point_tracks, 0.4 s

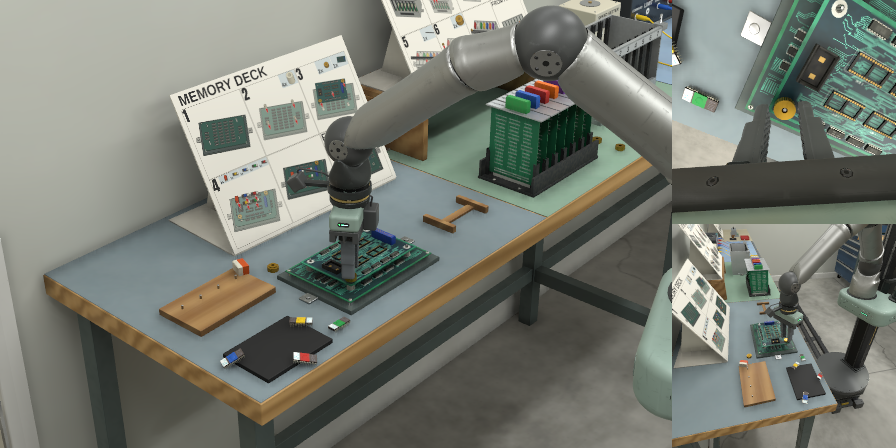R 23 68 1829, 1 88 48, 18 -47 86, 24. Base. Camera 1004, -2 -88 -48
0: (348.7, 199.8, 1.772)
1: (346.8, 271.8, 1.810)
2: (351.5, 258.1, 1.848)
base: (0.000, 0.000, 0.000)

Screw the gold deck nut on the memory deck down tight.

0: (348.9, 205.7, 1.777)
1: (347.2, 277.5, 1.815)
2: (351.6, 263.6, 1.853)
